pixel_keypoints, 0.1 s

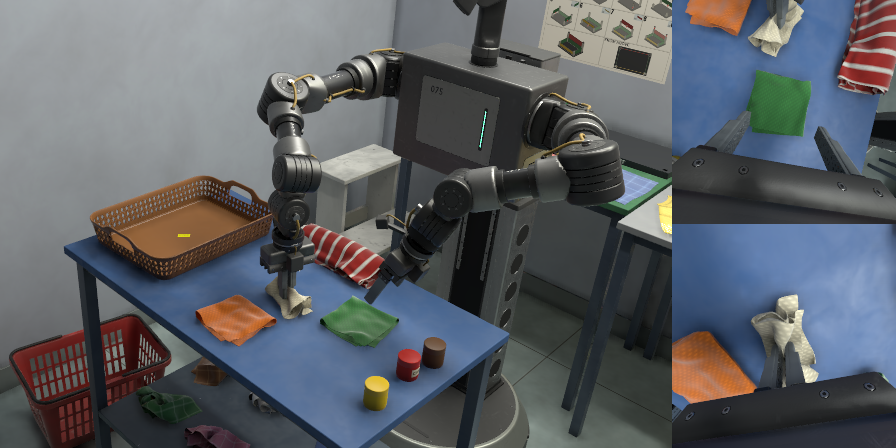R -109 150 1680, -5 88 47, 86 -20 47, 6. L 101 133 1568, -43 66 62, 61 -30 74, 89. Base. Camera 947, 7 -88 -47

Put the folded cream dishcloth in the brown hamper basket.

R452519495447592497454588495 L576539500 B500500500
